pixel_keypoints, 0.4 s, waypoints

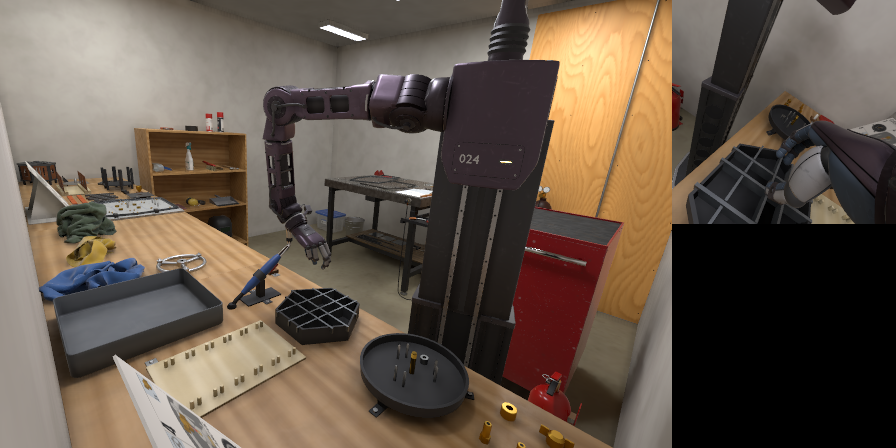R -46 110 912, 16 93 32, 69 12 -71, 30, tips 12 18 104, 20 61 105, 5 61 105, -8 34 56, -18 33 50. Base. Camera 521, 6 -96 -27

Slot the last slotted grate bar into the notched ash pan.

done
